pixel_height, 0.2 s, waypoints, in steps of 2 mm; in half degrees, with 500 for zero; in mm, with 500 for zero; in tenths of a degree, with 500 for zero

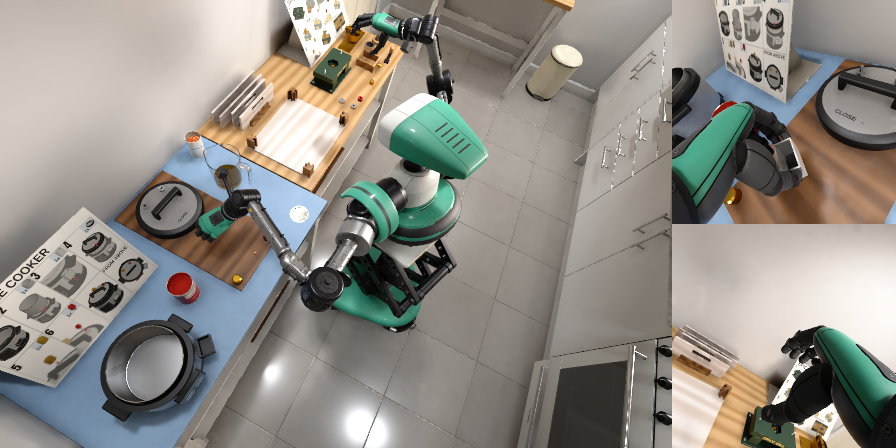R 191 760 1085, -45 86 23, -77 -50 40, 77, tips 15 1 124, 21 92 126, 4 93 125, -13 93 121, -27 93 108. L -266 1048 508, -16 96 23, 82 0 57, 39, tips 16 -16 124, 21 -69 125, 4 -70 125, -13 -62 122, -28 -64 110. Base. Camera 1986, 11 88 45, 99 -13 0

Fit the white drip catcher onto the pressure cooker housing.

R363041613500500500499t500500500i500500500r500499500l500501500 L209222490500482500485t501477495i499515496m500509497r500500500l500500500 B500500500
